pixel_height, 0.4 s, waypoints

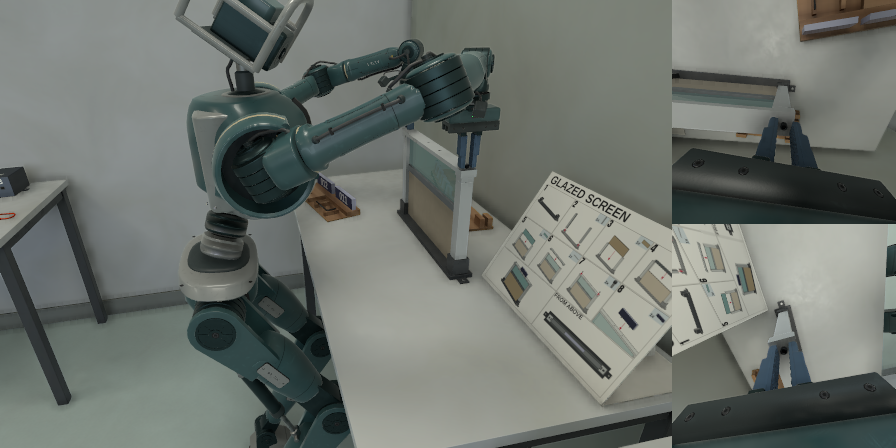R 280 311 954, 0 100 0, -99 0 -13, 15. L 209 310 1337, 0 100 0, -4 0 100, 18. Base. Camera 608, -2 43 90, 100 5 0

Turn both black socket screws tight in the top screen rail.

R466161298500502500509 L409124298500502500498 B500500500
